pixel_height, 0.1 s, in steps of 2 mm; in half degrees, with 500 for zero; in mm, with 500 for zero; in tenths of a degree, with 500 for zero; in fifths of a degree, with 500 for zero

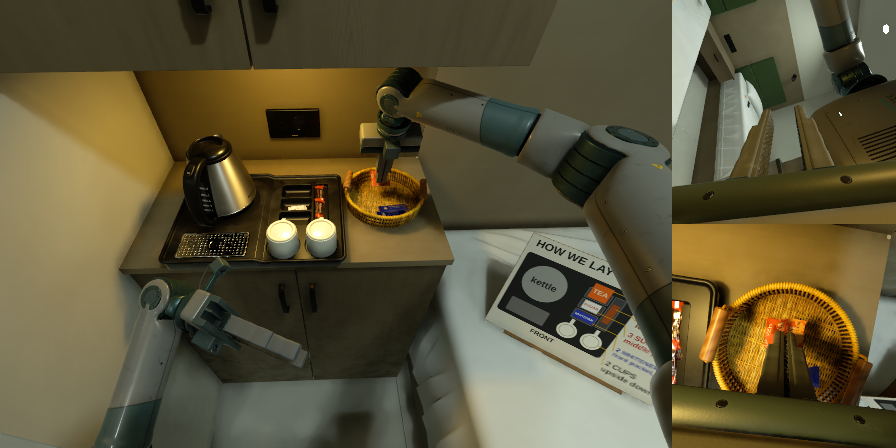R 116 514 640, -1 97 26, 100 0 4, 2. L -61 469 173, 91 -11 -41, -17 -98 -10, 28. Base. Head -2 47. Camera 1466, 0 73 68, 100 0 0

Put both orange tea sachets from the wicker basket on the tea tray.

R380172482510500501502 L293353499 B500500500
